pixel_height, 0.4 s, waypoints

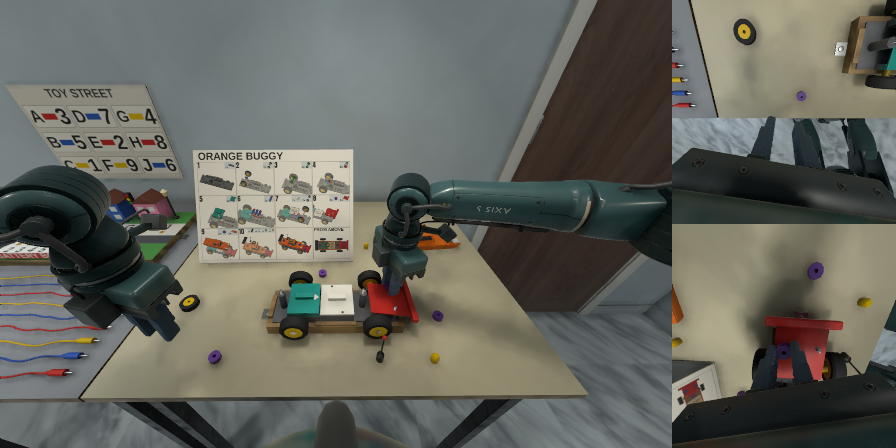R 115 376 315, 0 100 0, 30 0 -96, 19. L -259 314 182, 1 100 0, 98 0 -22, 25. Base. Head 0 35. Camera 442, 0 57 82, 100 0 0

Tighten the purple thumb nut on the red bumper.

R390283067500531500515 L159327128 B500500500 E501500
